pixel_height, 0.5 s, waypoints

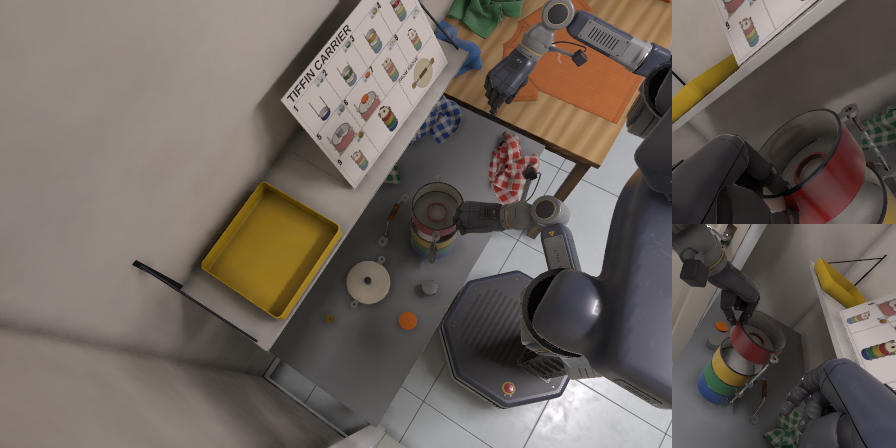R 267 1111 698, -10 99 -9, -75 -14 -65, 24, tips 15 20 124, 15 74 125, 6 44 74, -10 40 66, -22 39 60. L 158 1225 442, -34 94 8, 93 35 -14, 0, tips 14 -41 124, 20 -52 126, 7 -45 63, -10 -43 56, -22 -42 51. Base. Camera 1484, -12 93 34, 99 13 0

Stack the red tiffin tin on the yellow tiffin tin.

R501105372500500500501t500501500i500499500m500500500r500500500l500500500 L459221246500500500501t510483493i500517492m500501500r500500500l501501501 B500500500
